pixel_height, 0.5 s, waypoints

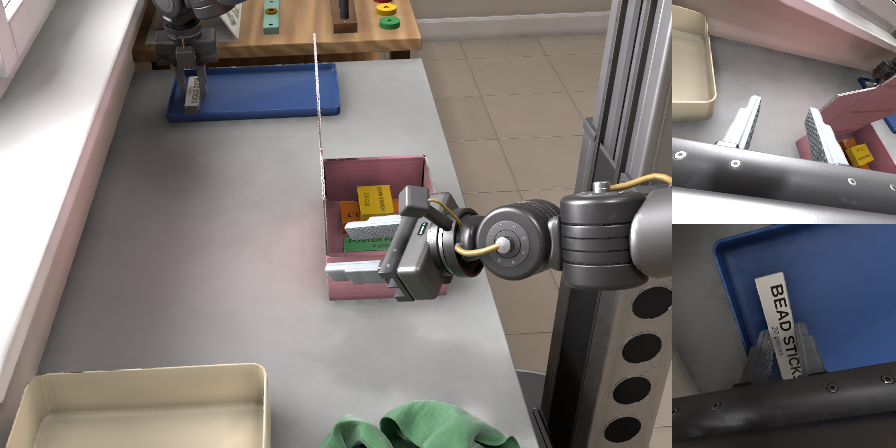R -292 754 1522, -1 99 16, 100 0 7, 25. L -1 583 773, -81 38 44, 37 -25 89, 50. Base. Camera 775, -1 58 82, 100 3 0

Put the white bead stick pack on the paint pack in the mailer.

R197072059500496500497 L348250193 B500500500
